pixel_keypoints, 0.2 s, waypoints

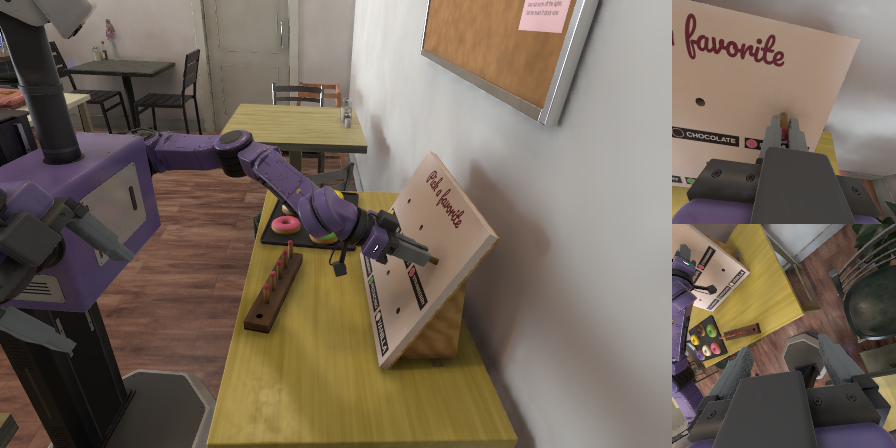R -259 73 414, 34 62 70, -26 78 -57, 94. L 161 59 753, 89 38 27, 5 50 -86, 12. Camera 658, 5 -86 -50

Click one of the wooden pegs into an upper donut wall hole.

R153500500291540501225684501 L529510503586559489579534514
